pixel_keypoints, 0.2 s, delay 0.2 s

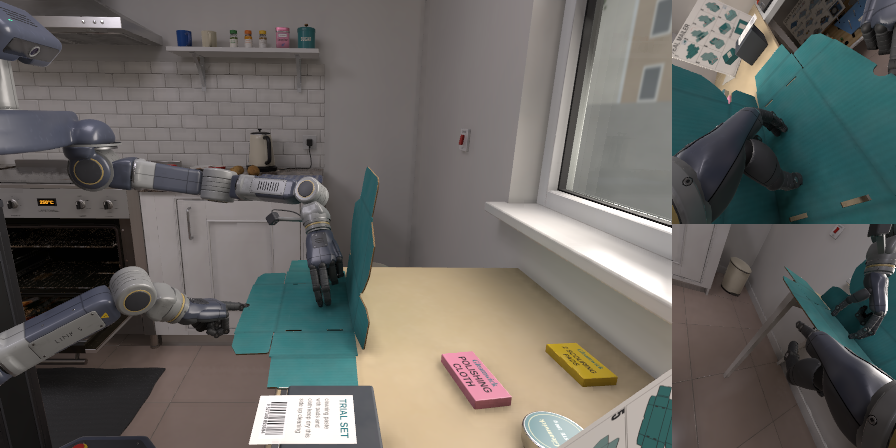R -264 256 875, 14 90 41, 67 -40 63, 51, tips 28 83 87, 27 145 95, 4 153 102, -9 38 58, -19 30 64. L -31 156 919, 15 95 29, -10 -28 95, 69, tips 15 -4 125, 23 -88 125, 6 -89 125, -10 -40 66, -21 -39 60. Base. Camera 1231, 1 -97 -26

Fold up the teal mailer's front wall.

R364593494363678490394648496t500500500i500500500m500500500r500499500l500503495 L477533504483591507487620501t500500500i501498500m500499500r500501500l500500500 B500500500
